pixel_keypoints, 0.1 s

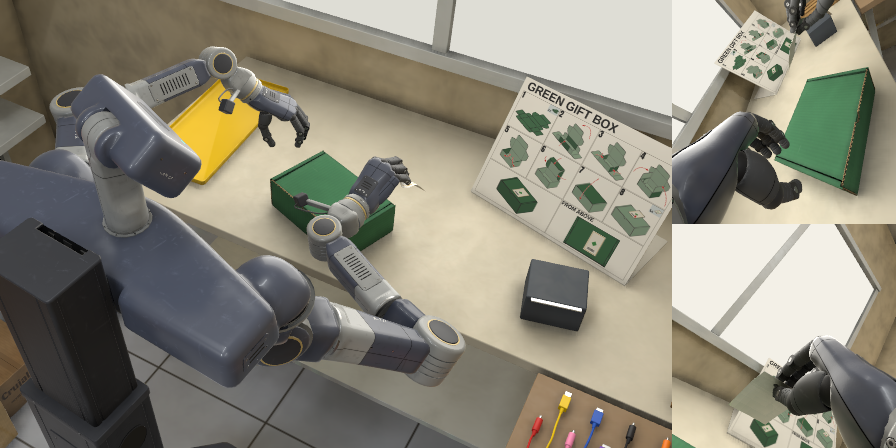R 117 -103 1585, 54 -11 84, 33 -88 -33, 0, tips 15 41 124, 21 52 125, 4 53 125, -12 48 121, -28 49 110. L -115 -186 1731, 10 69 72, -99 2 11, 43, tips 15 -18 124, 21 -76 125, 4 -76 125, -12 -77 122, -28 -79 109. Base. Camera 1263, 2 -71 -71

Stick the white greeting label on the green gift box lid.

R505415512535419510539405510t500507498i499496499m500498499r499500500l500500500 L445310503439373503464374503t500500500i500500500m500500500r500500500l500500500
